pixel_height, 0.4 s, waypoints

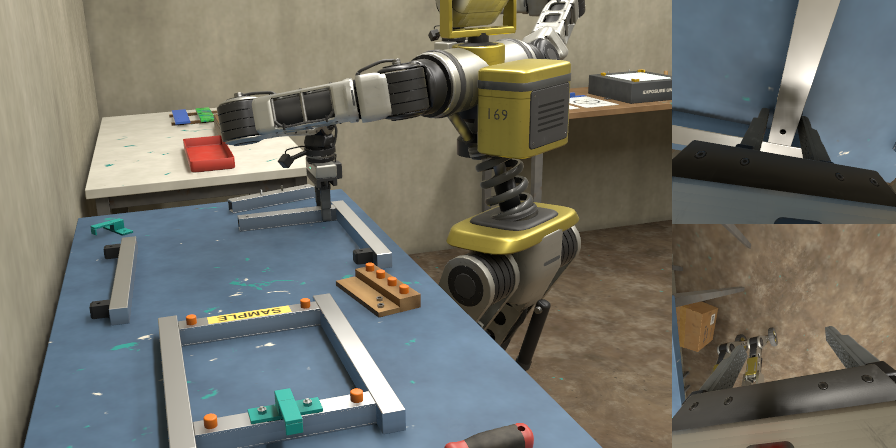R 304 305 2106, 0 100 0, 71 0 70, 110. L -52 514 1689, 1 100 0, -24 0 97, 41. Base. Camera 533, -1 31 95, 100 5 0

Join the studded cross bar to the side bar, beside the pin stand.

L323210022500498501509 B500500500
